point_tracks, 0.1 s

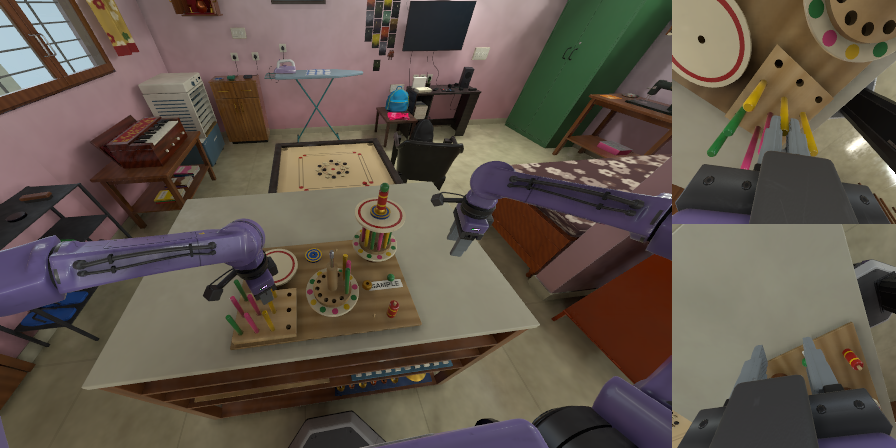R 332 56 626, 0 71 70, -20 69 -70, 48. L -179 182 571, 0 72 70, 60 56 -57, 11. Base. Camera 661, 0 -71 -70
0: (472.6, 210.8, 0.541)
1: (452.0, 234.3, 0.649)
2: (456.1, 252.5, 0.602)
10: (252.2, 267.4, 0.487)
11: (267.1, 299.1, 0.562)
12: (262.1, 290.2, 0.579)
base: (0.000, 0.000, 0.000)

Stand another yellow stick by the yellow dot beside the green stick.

0: (472.6, 210.8, 0.542)
1: (452.0, 234.3, 0.649)
2: (456.1, 252.5, 0.602)
10: (249.5, 259.9, 0.469)
11: (264.4, 292.0, 0.547)
12: (261.0, 286.2, 0.558)
base: (0.000, 0.000, -0.001)
